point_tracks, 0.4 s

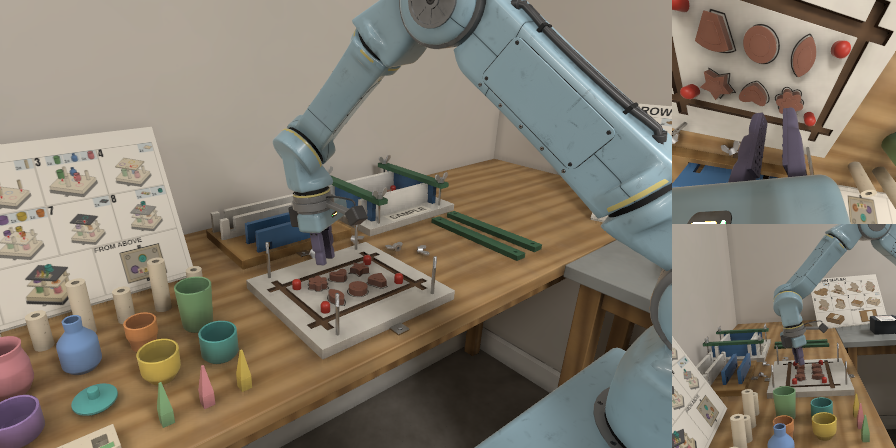R -24 57 828, 14 94 31, -47 34 -82, 19. Camera 1251, -1 -92 -39
0: (310.3, 189.2, 0.791)
1: (326.6, 251.3, 0.843)
2: (315.7, 260.1, 0.812)

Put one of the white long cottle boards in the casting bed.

0: (309.1, 176.7, 0.853)
1: (327.8, 239.1, 0.884)
2: (309.9, 244.1, 0.864)
